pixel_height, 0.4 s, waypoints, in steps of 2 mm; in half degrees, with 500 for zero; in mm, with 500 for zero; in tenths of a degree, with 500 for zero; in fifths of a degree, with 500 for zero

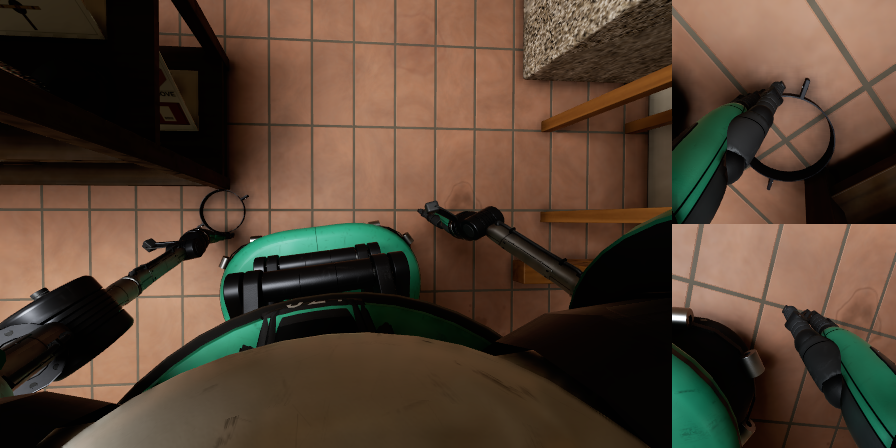R 308 751 -56, -26 72 -64, 28 69 67, 30, tips 56 104 74, 27 143 97, 4 153 102, -17 145 98, -39 123 85. L -338 877 23, 0 59 81, 0 -81 59, 28, tips 56 -104 74, 26 -141 100, 4 -152 103, -16 -143 100, -40 -122 85. Base. Head -8 62. Camera 962, 7 100 -1, 100 -7 0

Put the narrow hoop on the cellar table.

R424238105500500500499t500500500i500500500m501500500r500500500l500500500 L210210049501499499498t500500500i499503503m501502503r500503503 B500500500
